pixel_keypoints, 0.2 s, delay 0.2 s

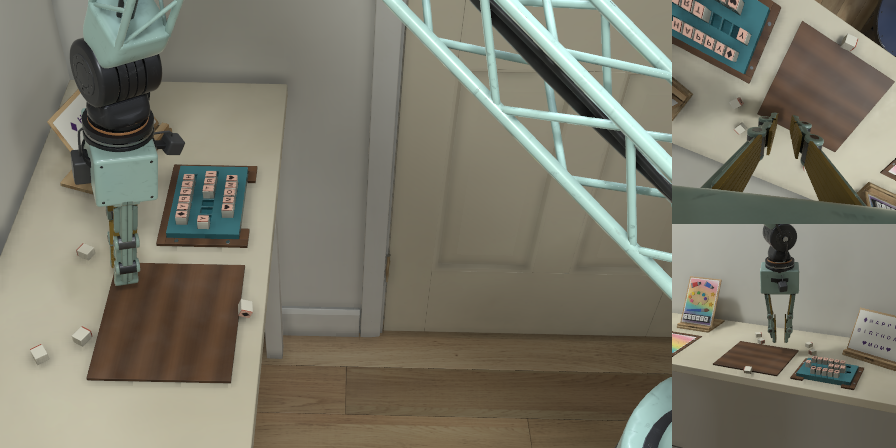R -311 56 1323, -13 73 67, 33 67 -67, 26. Base. Camera 1035, 1 -71 -70

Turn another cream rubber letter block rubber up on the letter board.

R266488483262570478276599481 B500500500
